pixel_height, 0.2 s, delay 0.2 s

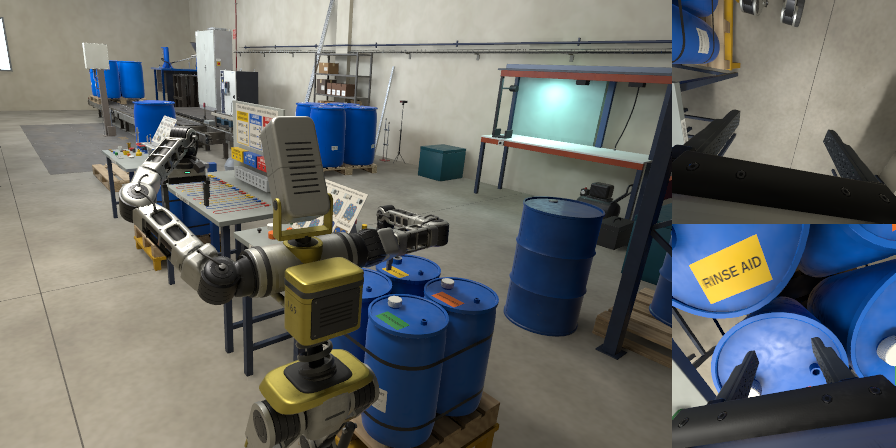R 218 722 1672, 1 100 0, 50 0 -87, 70. L -444 418 1366, 0 100 0, -83 0 -55, 110. Base. Camera 804, 1 32 95, 100 -4 0

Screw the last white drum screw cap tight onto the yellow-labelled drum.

R382263081500500500500 L186203386 B528500505
